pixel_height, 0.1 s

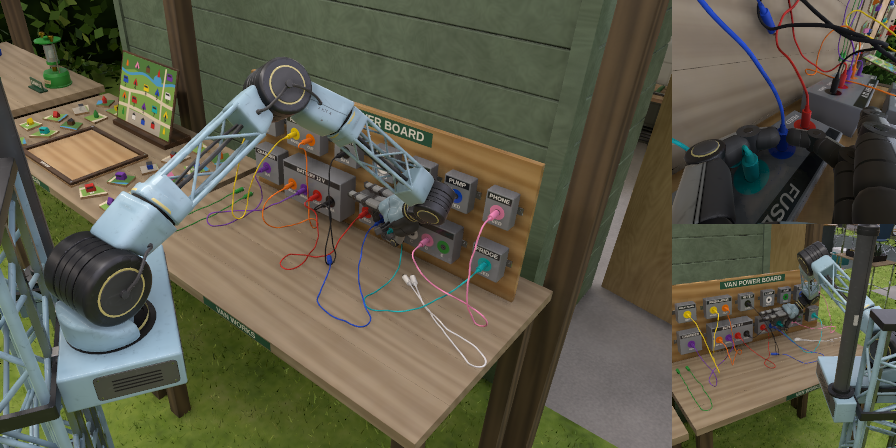R 124 877 1362, -42 63 66, -47 -77 43, 6, tips 0 -17 157, 30 106 172, 0 12 160, -30 105 172. Base. Camera 985, 0 54 84, 100 -1 0

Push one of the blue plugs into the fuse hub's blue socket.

R379220108500499499494t500516490i500507495m500474481r500507494 B500500500
